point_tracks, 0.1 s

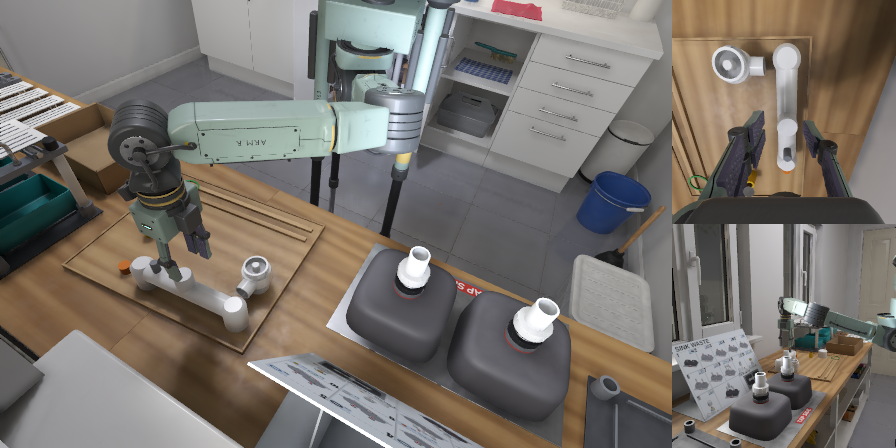R -258 61 632, -7 69 72, -42 63 -65, 49. Base. Camera 659, 7 -69 -72
0: (167.3, 207.9, 0.546)
1: (198.7, 244.6, 0.655)
2: (171.3, 272.7, 0.610)
base: (0.000, 0.000, 0.000)

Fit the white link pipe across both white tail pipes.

0: (157.8, 209.9, 0.553)
1: (189.4, 245.8, 0.662)
2: (162.2, 273.9, 0.616)
